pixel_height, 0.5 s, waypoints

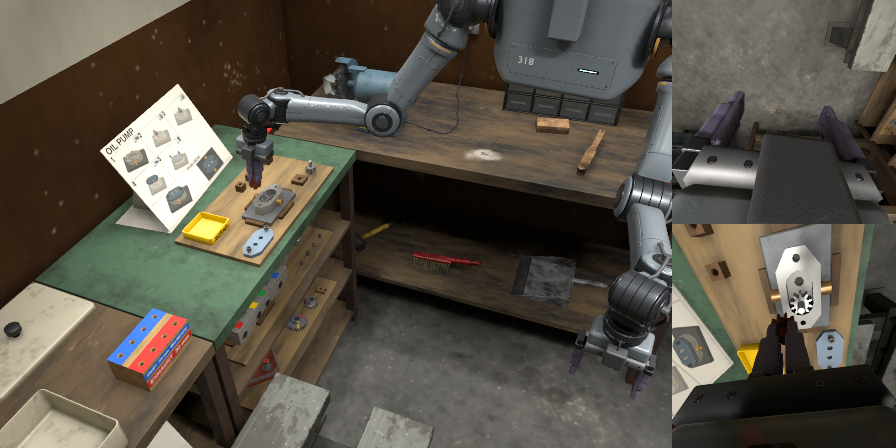R -277 907 1345, -13 99 -1, 91 11 -40, 11. L 444 882 617, 0 100 0, -85 0 52, 94. Base. Camera 1044, -3 63 78, 100 5 0

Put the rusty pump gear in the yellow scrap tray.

R210198125492500554490 L603376162 B500500500
